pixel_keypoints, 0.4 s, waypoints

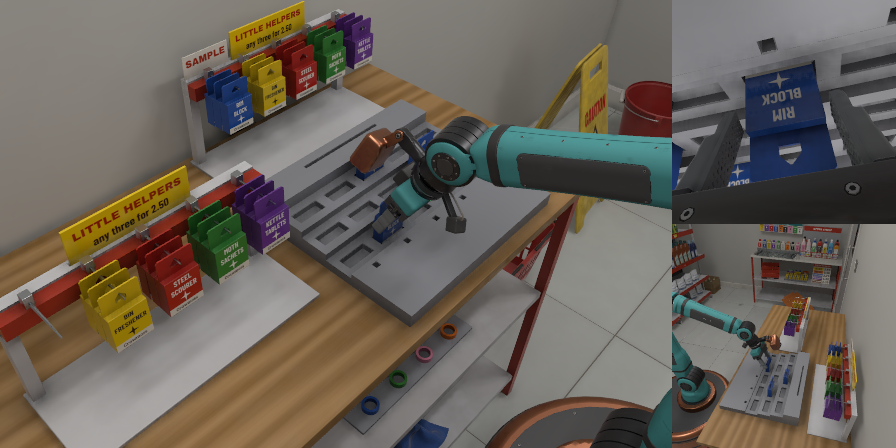R 103 -16 1184, -37 41 83, -69 48 -54, 69. Camera 854, 2 -74 -68

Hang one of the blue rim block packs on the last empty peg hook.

R587441506571470505539505505
